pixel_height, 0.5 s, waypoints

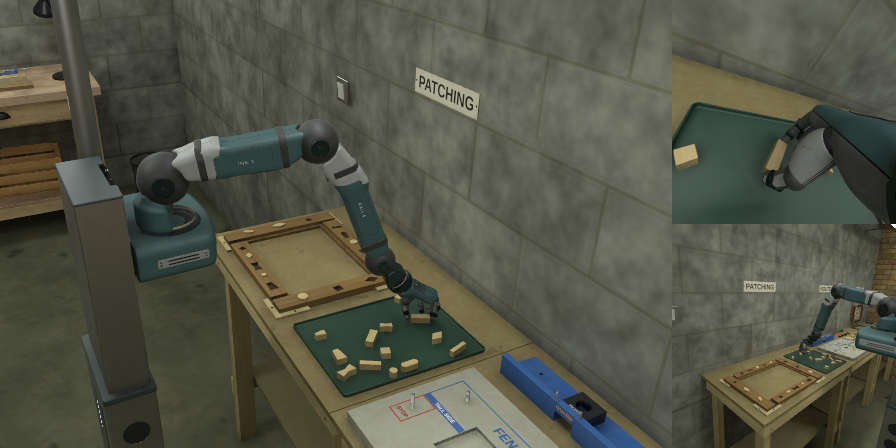R 229 1048 1513, 2 98 22, 100 0 -8, 32, tips 15 14 124, 15 78 125, 7 44 69. Base. Camera 1073, 0 46 89, 100 0 0

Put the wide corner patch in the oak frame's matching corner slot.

R420308046502502499485t501504499i501496499m500500501 B500500500
